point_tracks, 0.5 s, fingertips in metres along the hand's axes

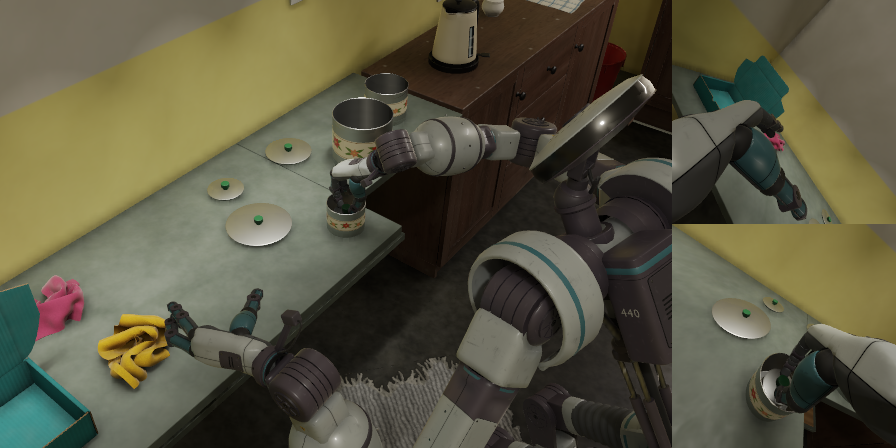R 28 -48 1828, -5 74 67, -73 -48 48, 6, tips 21 40 152, 24 77 154, 9 56 79. L -207 140 1222, -21 -47 86, 97 -19 13, 119, tips 21 13 152, 30 -130 154, 6 -130 154. Base. Camera 1205, 0 -77 -64
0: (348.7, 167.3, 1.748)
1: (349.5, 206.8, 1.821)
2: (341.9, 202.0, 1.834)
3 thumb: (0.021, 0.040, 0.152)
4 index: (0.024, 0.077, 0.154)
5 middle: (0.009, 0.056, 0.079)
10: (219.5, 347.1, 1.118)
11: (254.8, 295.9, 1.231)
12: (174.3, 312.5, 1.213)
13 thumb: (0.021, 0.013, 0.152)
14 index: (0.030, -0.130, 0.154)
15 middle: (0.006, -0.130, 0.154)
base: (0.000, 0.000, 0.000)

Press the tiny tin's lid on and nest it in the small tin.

0: (348.5, 167.3, 1.748)
1: (350.0, 207.1, 1.821)
2: (341.4, 201.7, 1.835)
3 thumb: (0.021, 0.037, 0.152)
4 index: (0.023, 0.080, 0.154)
10: (219.2, 347.0, 1.119)
11: (254.5, 295.9, 1.231)
12: (174.1, 312.5, 1.213)
